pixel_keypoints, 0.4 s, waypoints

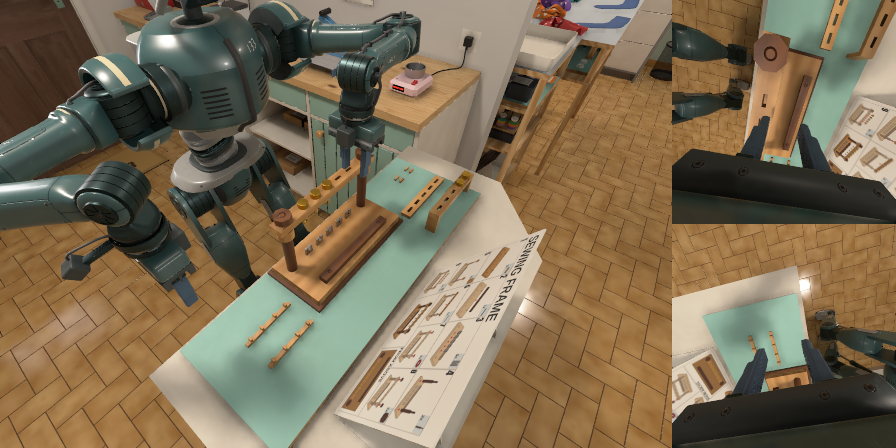R -257 106 547, 2 68 74, -78 -45 43, 48. L 43 -129 749, 2 68 74, 78 45 -43, 40. Base. Camera 712, -2 -68 -74

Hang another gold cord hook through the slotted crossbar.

R312525500 L576347592580420583558406581
